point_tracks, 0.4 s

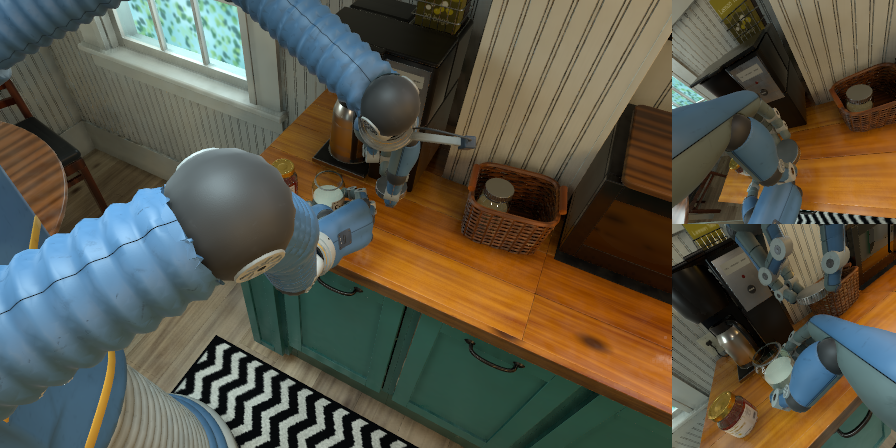R -15 -48 1057, -27 -28 92, 96 -20 21, 66, tips 27 27 198, 42 119 200, 11 120 199, -19 69 90. L 115 -88 919, -1 65 76, -12 76 -64, 57, tips 27 -32 198, 42 -114 200, 11 -115 199, -18 -68 91. Camera 1768, 3 -65 -76
0: (343.0, 216.2, 0.946)
1: (310.8, 206.2, 1.047)
2: (346.0, 199.2, 1.066)
3: (0.027, 0.027, 0.198)
4: (0.042, 0.119, 0.200)
5: (0.011, 0.120, 0.199)
6: (-0.019, 0.069, 0.090)
10: (397.9, 133.1, 0.828)
11: (390.4, 193.5, 0.894)
12: (391.8, 167.3, 0.944)
13: (0.027, -0.032, 0.198)
14: (0.042, -0.114, 0.200)
15: (0.011, -0.115, 0.199)
16: (-0.018, -0.068, 0.091)

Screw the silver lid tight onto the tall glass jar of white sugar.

0: (343.0, 216.0, 0.945)
1: (313.8, 205.4, 1.048)
2: (343.2, 199.6, 1.063)
3: (0.031, 0.058, 0.192)
4: (0.041, 0.103, 0.197)
5: (0.011, 0.105, 0.195)
10: (348.4, 109.8, 0.845)
11: (346.3, 168.3, 0.916)
12: (344.0, 148.5, 0.957)
13: (0.027, -0.037, 0.197)
14: (0.042, -0.112, 0.199)
15: (0.011, -0.112, 0.199)
16: (-0.018, -0.067, 0.092)
